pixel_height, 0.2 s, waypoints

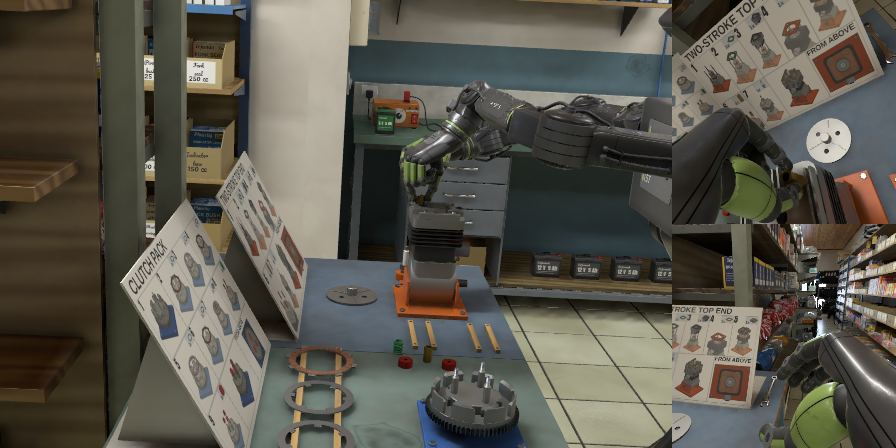R 216 397 1910, -48 62 -62, -85 -49 18, 47, tips 15 16 124, 21 78 126, 4 78 126, -13 78 122, -28 80 109. L 193 387 1625, 1 100 0, 98 -1 21, 4, tips 15 -32 125, 15 -61 126, 7 -43 74, -10 -40 66, -21 -39 60. Base. Camera 611, 1 27 96, 100 -5 0

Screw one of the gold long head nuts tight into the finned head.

R418170214500500500501t500500500i500500500m500500500r500500500l500500500 L420194224499481499496t500499500i501506499m500500500r500500500l500500499 B500500500
